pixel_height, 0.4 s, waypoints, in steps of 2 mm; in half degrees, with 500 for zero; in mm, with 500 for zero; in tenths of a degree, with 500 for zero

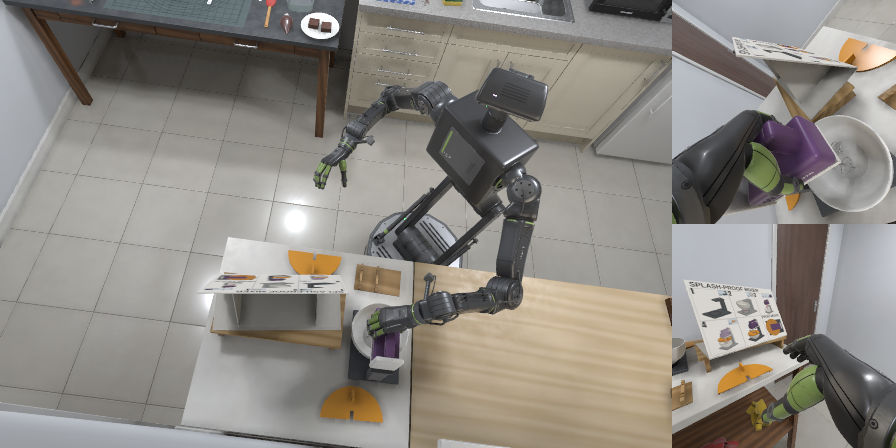R 94 1325 843, -2 67 -74, -82 -44 -38, 92, tips 15 -7 124, 21 100 126, 4 100 125, -12 101 122, -28 100 104. L 250 1266 307, -5 98 -21, 99 3 -11, 69, tips 15 -2 124, 21 -86 125, 4 -86 125, -12 -86 122, -28 -83 109. Base. Camera 2295, 7 89 46, 100 -8 0

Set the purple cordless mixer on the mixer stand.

R332184485500500500499t500500500i500500500m500499500r500500500l500500501 L385327512500500500485t500472498i499515499m500509498r500504500l500501500 B500500500
